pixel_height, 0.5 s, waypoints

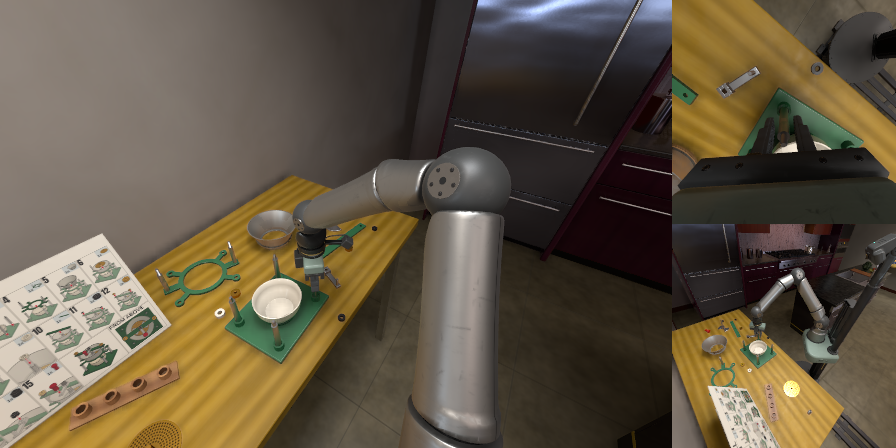R -58 615 517, 0 100 0, 14 0 -99, 27. Base. Camera 702, 0 62 78, 100 0 0

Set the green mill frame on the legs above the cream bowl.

R311266144500502500500 B500500500
